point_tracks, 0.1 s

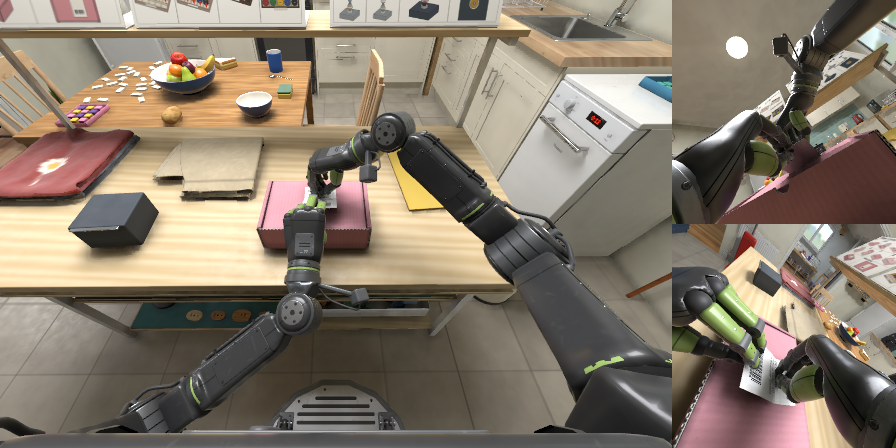R -35 -75 602, -18 58 79, -95 -32 3, 0, tips 14 45 121, 22 56 126, 3 51 124, -12 48 122, -28 50 109. L -38 -35 545, 4 -50 86, -1 86 50, 0, tips 15 -43 123, 23 -52 125, 7 -52 124, -10 -43 56, -22 -42 51. Base. Head 0 50. Camera 1302, 0 -64 -77
0: (328.1, 150.8, 0.507)
1: (324.3, 192.9, 0.602)
2: (316.3, 190.3, 0.602)
3: (0.014, 0.045, 0.121)
4: (0.022, 0.056, 0.126)
5: (0.003, 0.051, 0.124)
6: (-0.012, 0.048, 0.122)
7: (-0.028, 0.050, 0.109)
10: (310.7, 237.6, 0.442)
11: (317.5, 210.9, 0.550)
12: (317.3, 202.6, 0.540)
13: (0.015, -0.043, 0.123)
14: (0.023, -0.052, 0.125)
15: (0.007, -0.052, 0.124)
16: (-0.010, -0.043, 0.056)
17: (-0.022, -0.042, 0.051)
base: (0.000, 0.000, 0.000)
head: (0.000, 0.873)

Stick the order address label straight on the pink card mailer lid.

0: (327.7, 154.2, 0.511)
1: (324.5, 196.0, 0.605)
2: (316.5, 193.4, 0.605)
3: (0.014, 0.044, 0.121)
4: (0.022, 0.055, 0.126)
5: (0.003, 0.052, 0.125)
6: (-0.012, 0.049, 0.122)
10: (310.5, 236.0, 0.443)
11: (317.2, 209.8, 0.552)
12: (316.9, 201.5, 0.542)
13: (0.016, -0.047, 0.122)
14: (0.023, -0.050, 0.124)
15: (0.006, -0.049, 0.123)
